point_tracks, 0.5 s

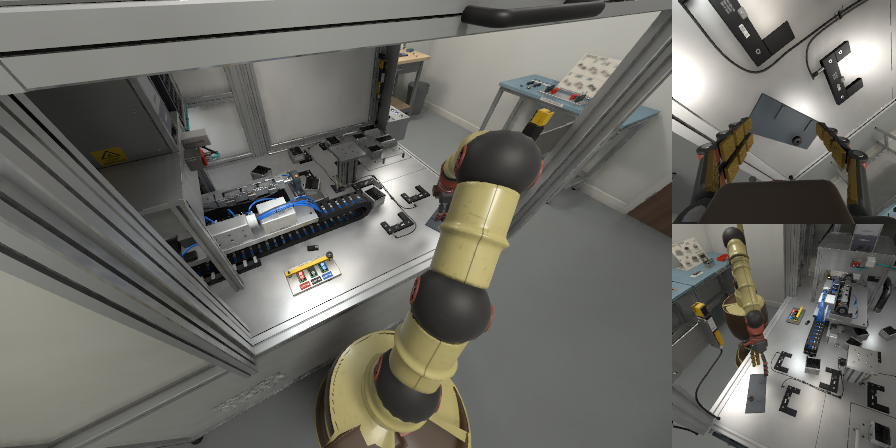R 452 -72 981, 23 39 89, 8 -92 38, 100. Base. Camera 803, 0 -66 -75
0: (443.9, 192.5, 0.873)
1: (439.6, 219.1, 0.958)
2: (436.9, 194.5, 1.003)
base: (0.000, 0.000, 0.000)

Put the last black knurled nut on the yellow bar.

0: (456.5, 190.6, 0.930)
1: (465.6, 211.8, 0.999)
2: (443.4, 196.6, 1.064)
